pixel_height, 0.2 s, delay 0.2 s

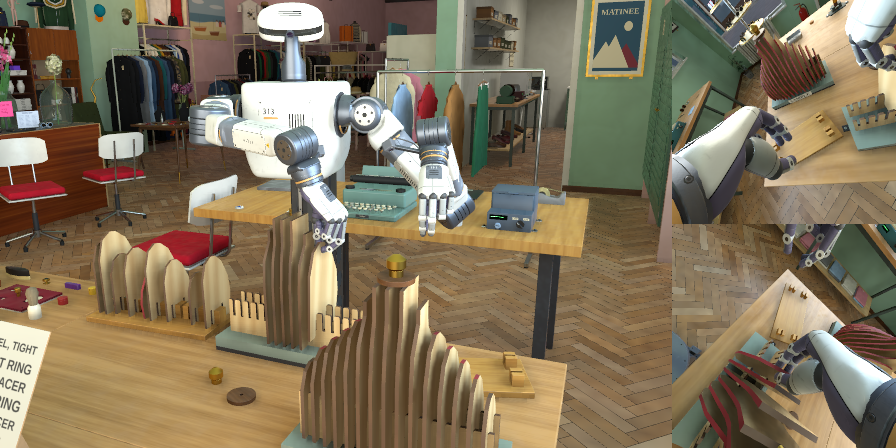R -36 373 1239, -26 96 14, 91 29 -31, 3, tips 15 40 124, 22 59 126, 4 57 124, -10 40 67, -22 39 60. L 194 345 1259, 0 100 0, 10 0 99, 23, tips 15 -28 124, 23 -66 126, 6 -66 125, -10 -40 66, -21 -39 59. Base. Camera 637, 0 26 97, 100 1 0

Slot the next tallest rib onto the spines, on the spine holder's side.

R319247255502500505497t499506498i500497499m500497499r500500500l500500499 L426227293500500500501t500501500i499500500m500500500r500500501l500500500 B500500500
